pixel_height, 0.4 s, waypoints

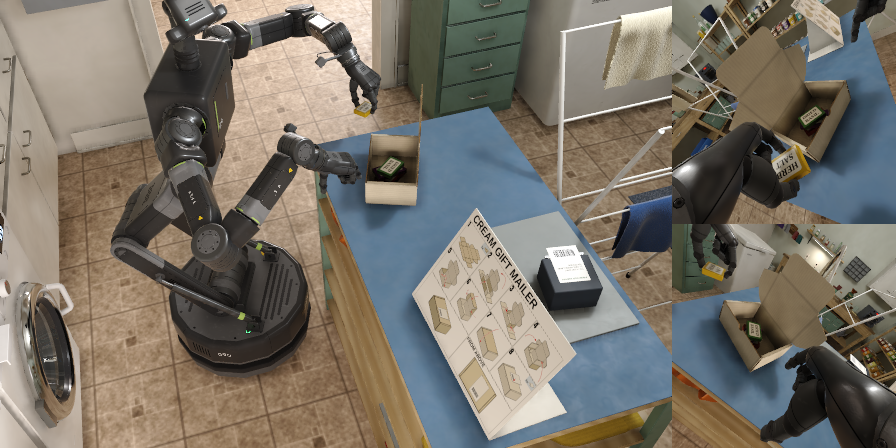R -35 1255 1324, 7 99 8, 91 -10 39, 61, tips 15 -5 124, 15 98 126, 6 43 74, -10 40 66, -21 39 60. L 37 1264 1660, 2 100 -7, -79 6 61, 24, tips 16 -21 124, 16 -75 125, 6 -45 63, -10 -43 56, -22 -42 51. Base. Camera 1412, -3 73 68, 100 4 0

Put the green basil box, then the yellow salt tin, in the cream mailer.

R341182156500500500501t500500500m500500500r500500499l500500500 L387141125507498503485t502479495i502522495m500500501r500501500l500500500 B500500500
